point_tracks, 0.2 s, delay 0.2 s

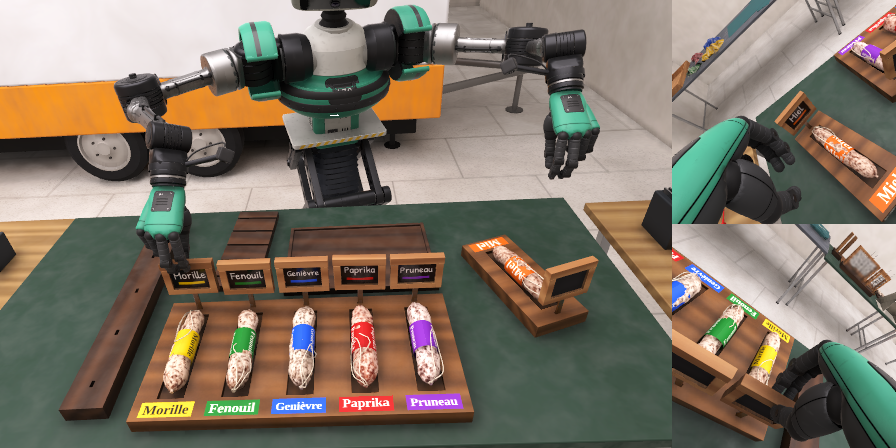R -275 68 833, 4 83 55, -4 55 -83, 7, tips 13 35 124, 23 57 125, 5 58 125, -10 43 56, -22 42 50. L 413 -108 878, 5 82 57, 1 -57 82, 23, tips 15 -28 124, 24 -66 125, 6 -66 125, -10 -40 66, -22 -39 60. Base. Camera 1485, -5 -82 -57
0: (166.1, 203.8, 0.766)
1: (184.6, 256.2, 0.844)
2: (179.8, 265.6, 0.821)
3: (0.013, 0.035, 0.124)
4: (0.023, 0.057, 0.125)
5: (0.005, 0.058, 0.125)
6: (-0.010, 0.043, 0.056)
7: (-0.022, 0.042, 0.050)
10: (567.4, 105.1, 0.810)
11: (548.2, 160.9, 0.896)
12: (556.9, 171.6, 0.860)
13: (0.015, -0.028, 0.124)
14: (0.024, -0.066, 0.125)
15: (0.006, -0.066, 0.125)
16: (-0.010, -0.040, 0.066)
17: (-0.022, -0.039, 0.060)
base: (0.000, 0.000, 0.000)

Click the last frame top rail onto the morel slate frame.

0: (168.0, 204.3, 0.771)
1: (184.9, 259.1, 0.842)
2: (181.2, 265.7, 0.825)
3: (0.021, 0.077, 0.101)
4: (0.019, 0.034, 0.114)
5: (0.005, 0.038, 0.113)
7: (-0.021, 0.042, 0.050)
10: (567.4, 105.2, 0.810)
11: (548.3, 161.0, 0.896)
12: (557.0, 171.7, 0.860)
15: (0.005, -0.065, 0.125)
17: (-0.021, -0.039, 0.060)
